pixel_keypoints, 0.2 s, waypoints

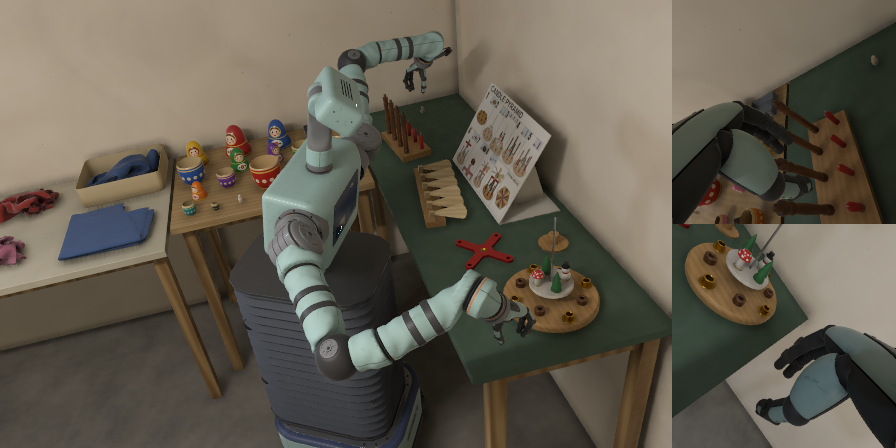R 366 232 1247, 15 81 57, 90 -35 25, 35, tips 12 15 104, 18 63 106, 4 63 105. L 285 -475 2100, 17 82 55, 66 32 -68, 38, tips 12 -14 105, 18 -65 106, 3 -64 105. Base. Camera 1897, -16 -81 -57

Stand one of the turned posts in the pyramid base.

R674600500663671501683657500t500500500i500500500m500500500 L563251517575301516560297518t500500500i500500500m500501500 B500500500
